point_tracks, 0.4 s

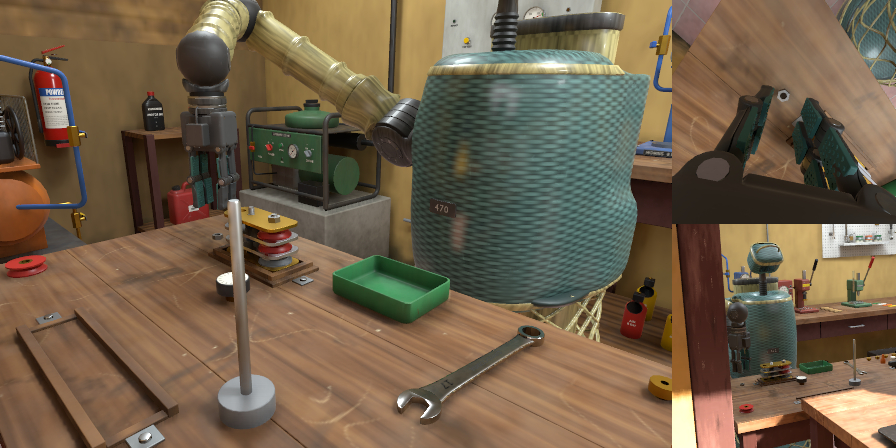R -218 -51 800, 0 96 30, 96 8 -25, 34. Camera 1075, 0 -95 -30
0: (208.5, 126.7, 0.764)
1: (200.3, 193.9, 0.807)
2: (227.5, 195.8, 0.793)

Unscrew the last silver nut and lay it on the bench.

0: (222.8, 100.9, 0.710)
1: (223.5, 172.4, 0.768)
2: (232.4, 178.1, 0.723)
